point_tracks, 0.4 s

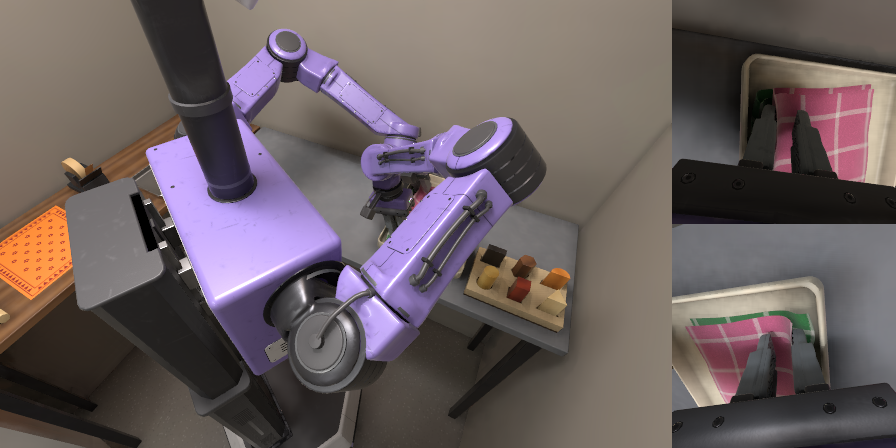R 162 16 856, 29 73 62, -83 -13 54, 20. L 253 -111 965, 45 47 76, 78 21 -59, 20. Base. Camera 693, -2 -65 -76
0: (388.8, 192.8, 0.783)
1: (404.9, 230.4, 0.846)
2: (390.4, 228.3, 0.867)
10: (410.2, 159.5, 0.874)
11: (428.0, 185.9, 0.953)
12: (415.2, 183.9, 0.977)
base: (0.000, 0.000, 0.000)

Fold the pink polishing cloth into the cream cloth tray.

0: (387.9, 193.8, 0.785)
1: (403.7, 231.2, 0.849)
2: (389.3, 229.0, 0.870)
10: (409.2, 160.3, 0.876)
11: (427.1, 186.5, 0.955)
12: (414.3, 184.6, 0.979)
